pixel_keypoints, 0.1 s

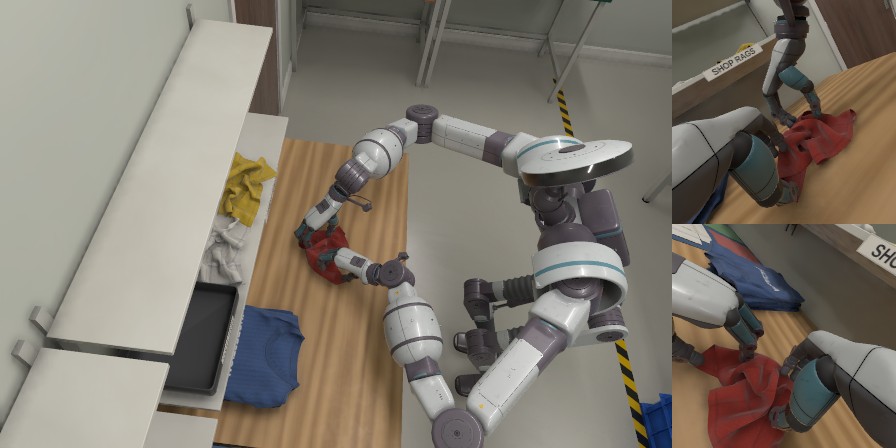R -58 43 1642, -8 58 81, -87 36 -34, 57, tips 21 19 153, 30 96 155, 5 97 155. L -1 147 1595, -42 37 83, 78 61 13, 55, tips 21 -21 153, 30 -96 154, 6 -96 155. Base. Camera 2194, 7 -58 -81

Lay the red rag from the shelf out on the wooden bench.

R482489508490517506472527508t500500500i500500500m500500500 L515552502509581502488557502t499509500i500500500m500501500 B500500500
